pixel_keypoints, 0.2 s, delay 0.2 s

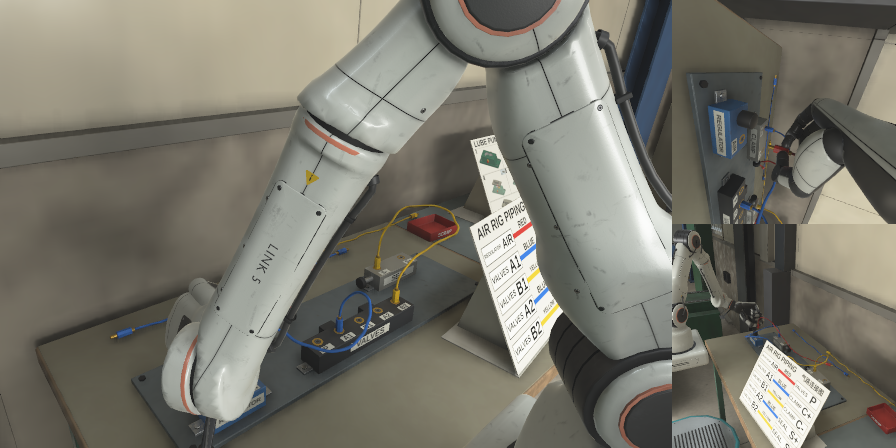R -149 178 762, 37 17 91, -89 -23 41, 0, tips 26 52 153, 26 80 155, 8 57 91, -15 61 80, -31 59 73. Base. Camera 627, 5 -91 -42

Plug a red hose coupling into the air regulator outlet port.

R360695519412685517402678517t501519490i504482490m500500500r500500500l501499501
